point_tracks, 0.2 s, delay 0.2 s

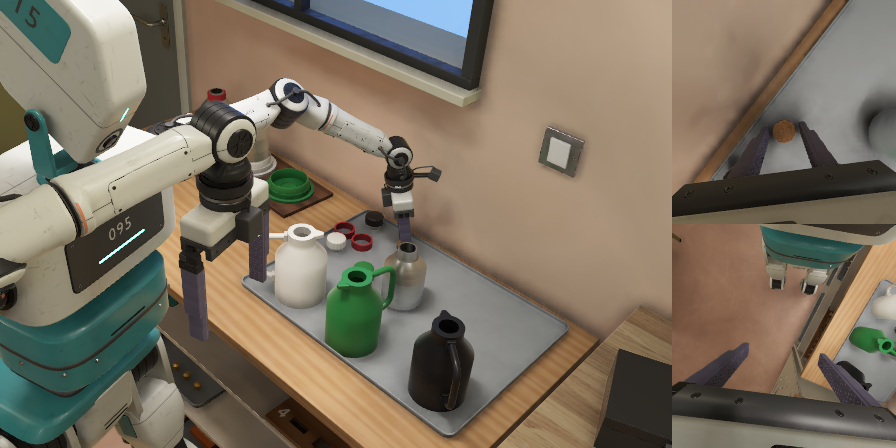R -145 104 1003, -5 81 58, 47 -49 73, 128. L 172 45 1827, 13 81 58, 3 58 -81, 56. Base. Camera 1107, 5 -81 -58
0: (226.0, 227.7, 0.934)
1: (196.0, 331.2, 0.949)
2: (258.6, 269.7, 1.058)
10: (400.6, 201.3, 1.757)
11: (406.0, 250.3, 1.796)
12: (402.6, 232.0, 1.858)
base: (0.000, 0.000, 0.000)

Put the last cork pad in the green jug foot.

0: (225.9, 227.7, 0.934)
1: (196.0, 331.2, 0.949)
2: (258.6, 269.7, 1.058)
10: (400.6, 201.4, 1.757)
11: (405.5, 247.7, 1.804)
12: (403.0, 234.5, 1.849)
